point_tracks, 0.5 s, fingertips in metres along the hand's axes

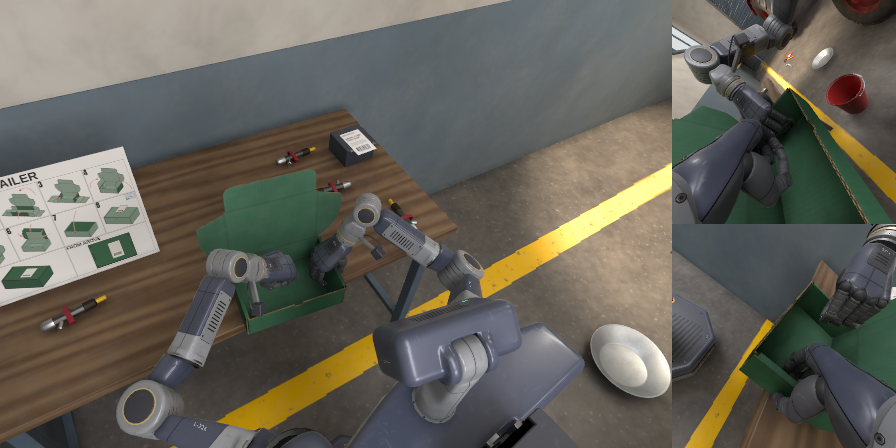R -15 145 1273, 1 61 80, -88 38 -29, 22, tips 16 31 123, 21 69 125, 4 68 125, -13 66 121, -28 65 109. L -141 153 1185, -12 44 89, -90 33 -28, 0, tips 17 -41 106, 19 -51 107, 7 -44 73, -10 -40 65, -21 -39 59. Base. Camera 1085, 9 -65 -75
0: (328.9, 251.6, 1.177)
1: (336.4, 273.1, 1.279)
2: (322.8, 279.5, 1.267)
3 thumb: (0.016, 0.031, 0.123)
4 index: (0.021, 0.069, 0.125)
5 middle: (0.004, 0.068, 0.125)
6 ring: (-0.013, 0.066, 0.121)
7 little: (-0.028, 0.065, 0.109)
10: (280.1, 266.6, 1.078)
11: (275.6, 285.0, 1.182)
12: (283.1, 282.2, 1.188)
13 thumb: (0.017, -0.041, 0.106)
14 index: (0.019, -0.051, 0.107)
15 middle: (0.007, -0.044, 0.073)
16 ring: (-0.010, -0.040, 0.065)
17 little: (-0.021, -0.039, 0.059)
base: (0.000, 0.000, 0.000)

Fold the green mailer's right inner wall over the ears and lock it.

0: (328.9, 251.3, 1.178)
1: (332.9, 274.6, 1.276)
2: (326.4, 277.7, 1.270)
3 thumb: (0.018, 0.058, 0.112)
4 index: (0.020, 0.050, 0.120)
5 middle: (0.004, 0.056, 0.121)
6 ring: (-0.012, 0.061, 0.120)
7 little: (-0.028, 0.062, 0.109)
10: (280.0, 266.2, 1.080)
11: (275.7, 284.8, 1.183)
12: (283.1, 281.9, 1.189)
13 thumb: (0.018, -0.042, 0.105)
14 index: (0.020, -0.049, 0.107)
15 middle: (0.007, -0.043, 0.069)
16 ring: (-0.010, -0.040, 0.061)
17 little: (-0.021, -0.039, 0.055)
